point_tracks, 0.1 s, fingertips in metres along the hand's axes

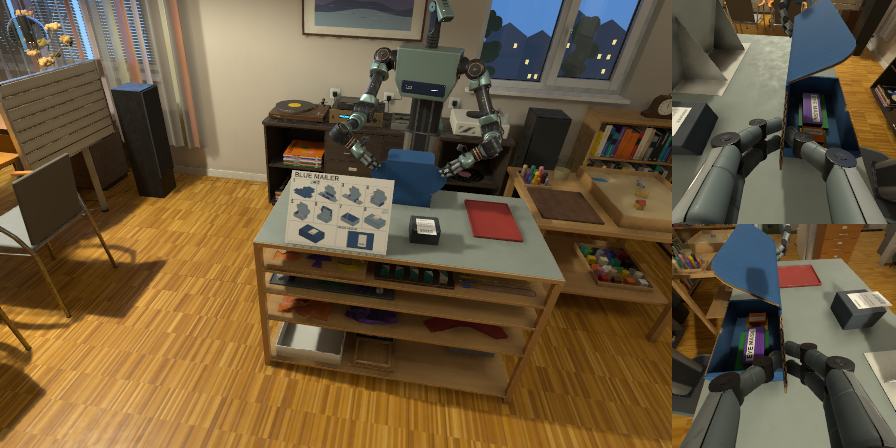R 193 -275 1849, 76 62 17, -22 49 -84, 0, tips 0 -8 145, 12 7 147, -12 7 146. L 495 -240 1810, -82 43 37, 11 -52 85, 0, tips 0 7 146, 12 -8 146, -12 -8 147. Base. Camera 1754, 3 -84 -54
0: (356.8, 148.1, 1.829)
1: (376.2, 164.0, 1.857)
2: (375.7, 165.5, 1.841)
3 thumb: (0.000, -0.008, 0.145)
4 index: (0.012, 0.007, 0.147)
5 middle: (-0.012, 0.007, 0.146)
10: (466.5, 158.3, 1.766)
11: (441.7, 170.3, 1.819)
12: (442.3, 172.0, 1.802)
13 thumb: (0.000, 0.007, 0.146)
14 index: (0.012, -0.008, 0.146)
15 middle: (-0.012, -0.008, 0.147)
base: (0.000, 0.000, 0.000)

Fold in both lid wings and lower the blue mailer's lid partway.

0: (356.9, 147.8, 1.834)
1: (376.4, 163.8, 1.859)
2: (375.6, 165.4, 1.843)
3 thumb: (0.000, 0.002, 0.141)
4 index: (0.012, -0.001, 0.143)
5 middle: (-0.012, 0.000, 0.143)
10: (466.5, 157.7, 1.771)
11: (441.7, 169.8, 1.821)
12: (442.4, 171.6, 1.804)
13 thumb: (0.000, -0.004, 0.141)
14 index: (0.012, -0.001, 0.143)
15 middle: (-0.012, 0.003, 0.143)
